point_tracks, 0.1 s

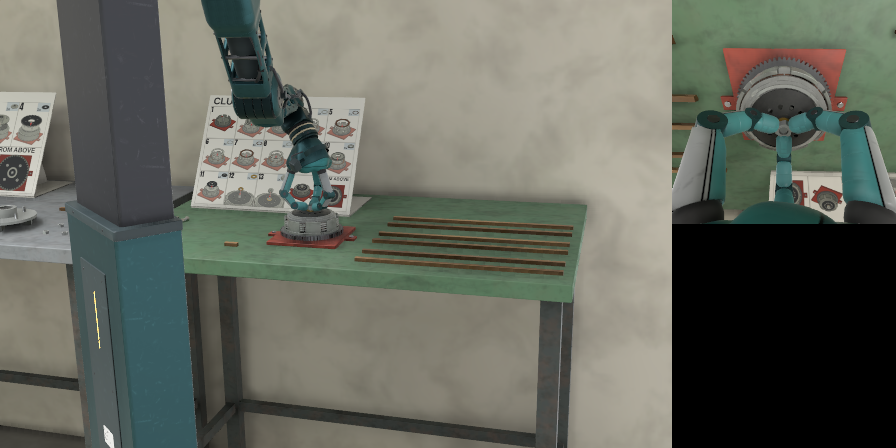R -55 -29 1991, 3 96 26, -68 -17 71, 14, tips 0 -15 135, 13 8 135, -13 8 135. Base. Camera 1404, -3 -96 -26
0: (308.0, 155.8, 1.960)
1: (315.3, 210.9, 1.979)
2: (305.1, 208.4, 2.003)
3: (0.000, -0.015, 0.135)
4: (0.013, 0.008, 0.135)
5: (-0.013, 0.008, 0.135)
base: (0.000, 0.000, 0.000)

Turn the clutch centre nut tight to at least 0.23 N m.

0: (307.9, 155.1, 1.959)
1: (313.0, 209.7, 1.983)
2: (307.0, 208.2, 1.998)
3: (0.000, -0.014, 0.135)
4: (0.011, 0.007, 0.134)
5: (-0.011, 0.007, 0.134)
